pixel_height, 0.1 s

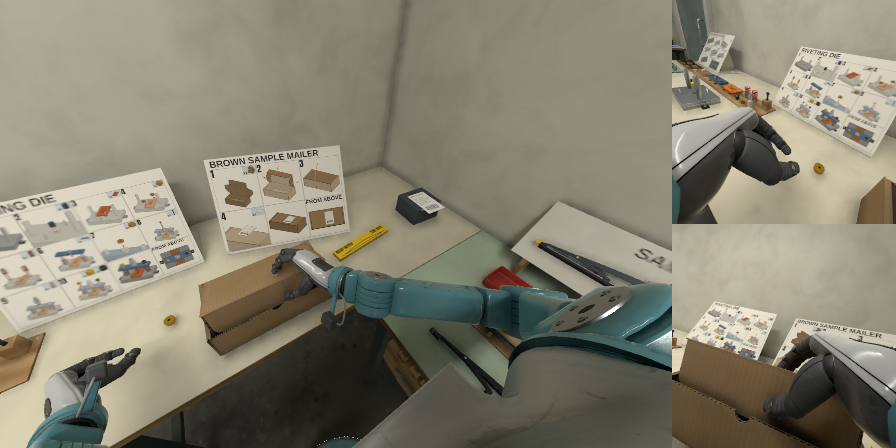R -123 443 299, -72 69 5, -44 -51 74, 48, tips 14 15 124, 21 74 125, 5 81 125. L -395 459 148, -1 64 77, 100 0 1, 6, tips 15 -32 124, 15 -62 126, 7 -43 74. Base. Head -31 42. Camera 569, 0 67 74, 100 0 0

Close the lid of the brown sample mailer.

R279283124493500495485t500503500i500499501m500499500 L123353110500500500501t500500500i500500500m500500500 B500500500
